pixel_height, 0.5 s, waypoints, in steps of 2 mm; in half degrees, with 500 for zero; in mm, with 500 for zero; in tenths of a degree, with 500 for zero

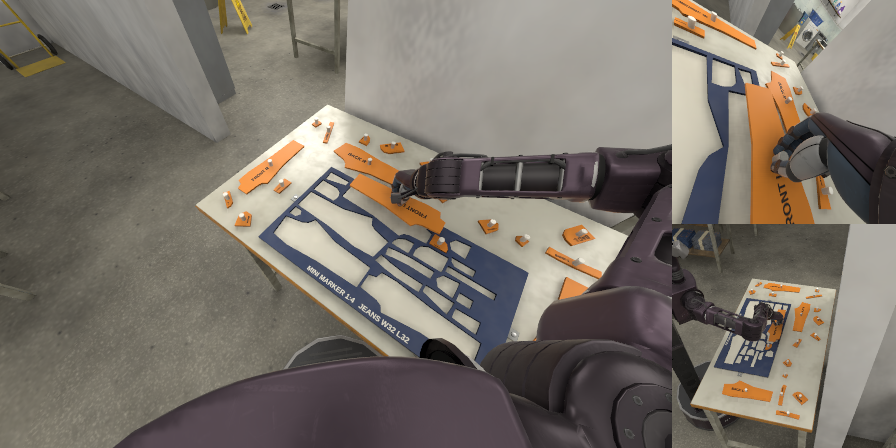R 159 479 374, 0 100 0, -16 0 99, 6, tips 12 31 105, 20 50 105, 6 49 105, -8 35 49, -17 34 46. Base. Camera 1346, 0 85 53, 100 0 0

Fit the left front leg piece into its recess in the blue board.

R388206421500500501494t500506498i499497499m500497499r500500500l500500500 B500500500
